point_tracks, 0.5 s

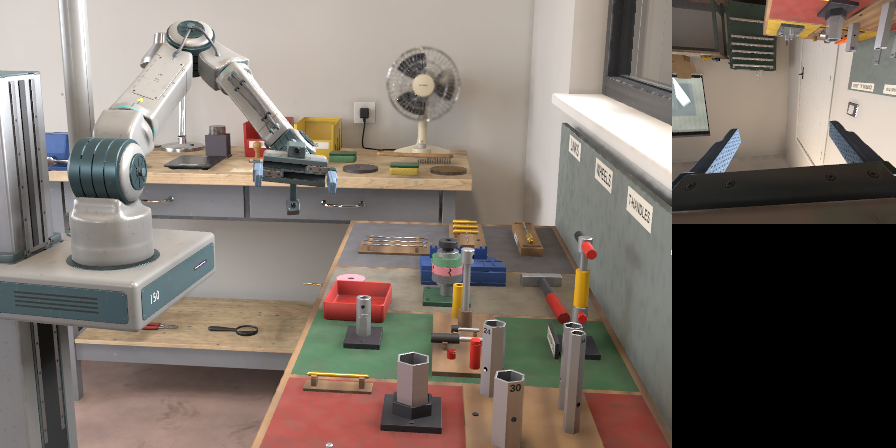R -66 -68 1341, 7 31 -95, 99 9 10, 110. Base. Camera 522, 0 -97 -24
0: (293.1, 164.1, 1.455)
1: (255.0, 177.7, 1.334)
2: (334.0, 185.6, 1.348)
base: (0.000, 0.000, 0.000)

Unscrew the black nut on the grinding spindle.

0: (291.7, 163.8, 1.454)
1: (253.5, 177.4, 1.334)
2: (332.5, 185.2, 1.347)
base: (0.012, 0.000, 0.025)
